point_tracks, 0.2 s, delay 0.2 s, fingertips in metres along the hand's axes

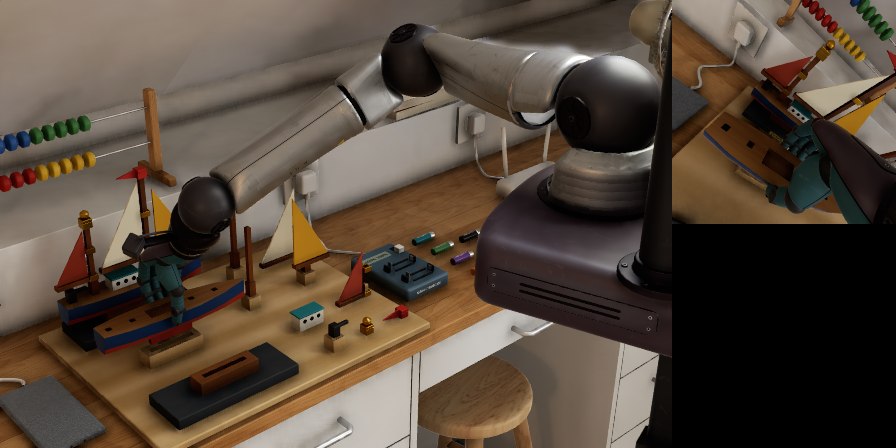R -257 126 1535, 1 89 45, -64 -34 69, 49, tips 15 15 124, 20 79 125, 4 79 125, -13 79 122, -28 88 110. Base. Camera 891, -1 -90 -45
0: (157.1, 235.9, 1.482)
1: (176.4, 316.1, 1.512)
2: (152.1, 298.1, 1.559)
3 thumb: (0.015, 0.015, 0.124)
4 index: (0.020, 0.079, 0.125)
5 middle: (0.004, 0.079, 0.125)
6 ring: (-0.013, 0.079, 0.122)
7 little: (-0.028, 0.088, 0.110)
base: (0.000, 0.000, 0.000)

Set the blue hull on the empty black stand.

0: (170.9, 231.9, 1.449)
1: (187.8, 311.8, 1.484)
2: (167.6, 297.6, 1.521)
3 thumb: (0.015, 0.044, 0.117)
4 index: (0.020, 0.062, 0.122)
5 middle: (0.004, 0.070, 0.123)
6 ring: (-0.012, 0.074, 0.121)
7 little: (-0.027, 0.088, 0.110)
